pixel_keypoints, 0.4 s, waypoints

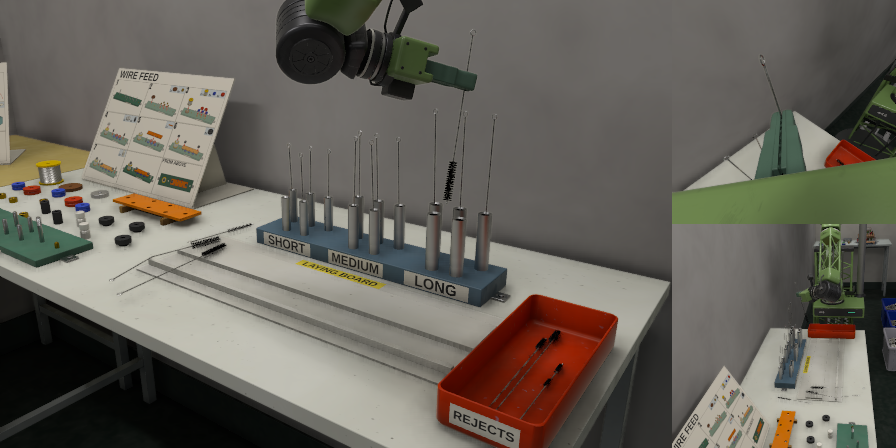R 195 -193 871, 94 18 28, 25 15 -96, 0. Base. Camera 1206, -1 -94 -33

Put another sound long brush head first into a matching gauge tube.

R557294519638301499642304504 B500500500
